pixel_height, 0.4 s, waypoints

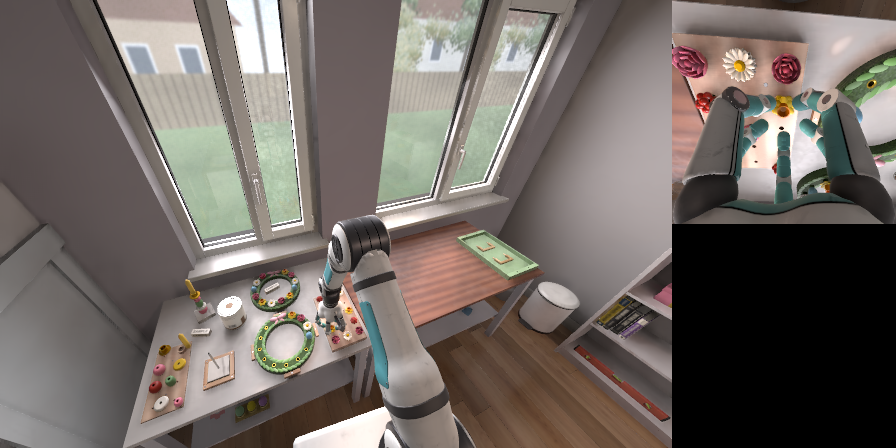R -21 895 534, 0 100 0, -88 0 48, 42, tips 0 -29 146, 28 -9 146, 17 23 147, -17 23 146, -28 -9 146. Camera 965, 0 58 82, 100 0 0

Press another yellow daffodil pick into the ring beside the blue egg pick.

R330327041500500500499t500500500i501500500m500501500r500501500l499500500
